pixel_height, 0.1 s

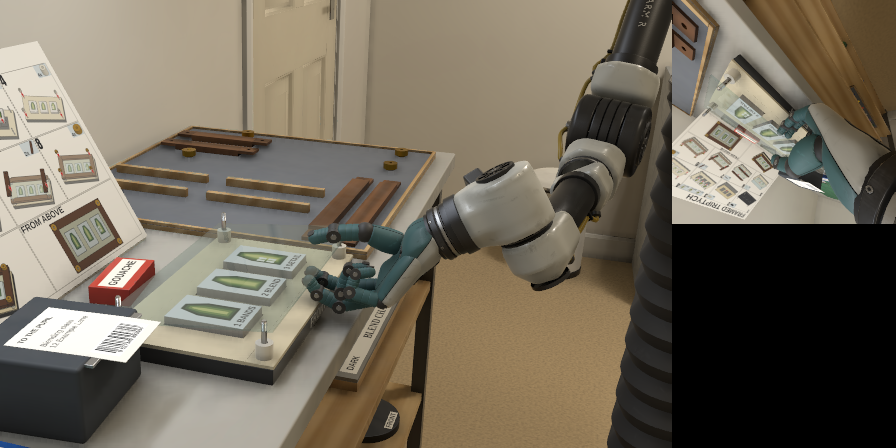R -9 361 850, -99 -8 11, -8 100 4, 34, tips 15 24 125, 24 71 126, 7 75 125, -10 41 64, -21 39 58. Base. Camera 434, 1 35 94, 100 -3 0

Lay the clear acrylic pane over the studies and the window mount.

R317258070495502482503t500500500i500497500m501509501r500500501l501500501
